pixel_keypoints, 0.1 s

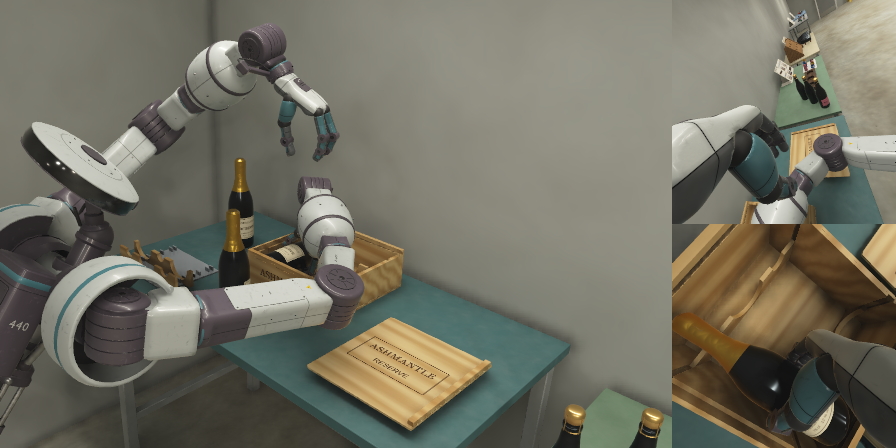R -124 101 1956, -60 45 66, 49 86 -14, 78, tips 21 9 154, 29 108 155, 6 108 155. L -71 -168 1455, -4 92 38, -94 -17 30, 46, tips 21 -25 153, 30 -91 155, 6 -91 154. Base. Camera 930, 4 -92 -38

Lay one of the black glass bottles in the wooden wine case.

R482524500452532499466567500t501524498i500480498m500486497 L468310499453385499482391498t500500500i500500500m500500500 B500500500
